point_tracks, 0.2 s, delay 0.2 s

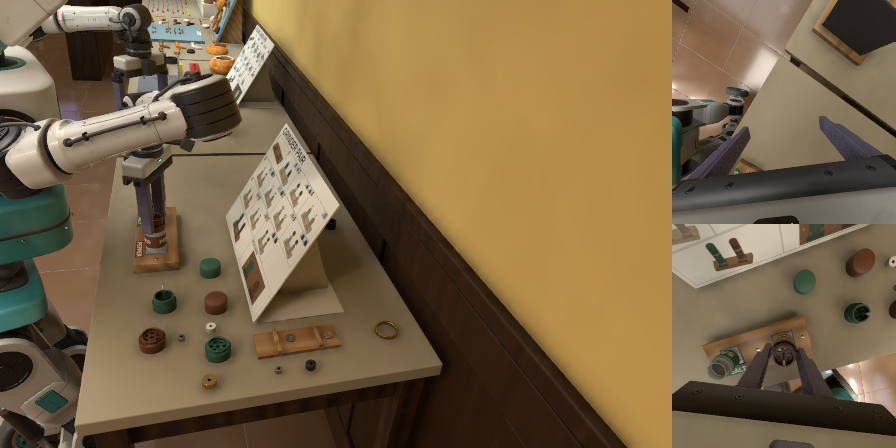R -403 -4 1094, -11 85 51, -14 50 -86, 46. L -539 -306 1392, -11 86 51, 51 -39 77, 128. Base. Camera 693, 11 -85 -51
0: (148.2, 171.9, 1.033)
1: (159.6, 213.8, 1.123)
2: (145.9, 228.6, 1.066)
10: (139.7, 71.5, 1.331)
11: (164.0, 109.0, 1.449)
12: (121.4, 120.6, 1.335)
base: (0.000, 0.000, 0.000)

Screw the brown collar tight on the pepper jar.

0: (148.4, 171.8, 1.033)
1: (162.1, 215.3, 1.118)
2: (143.3, 226.9, 1.070)
10: (139.7, 71.6, 1.331)
11: (164.0, 109.0, 1.449)
12: (121.4, 120.6, 1.335)
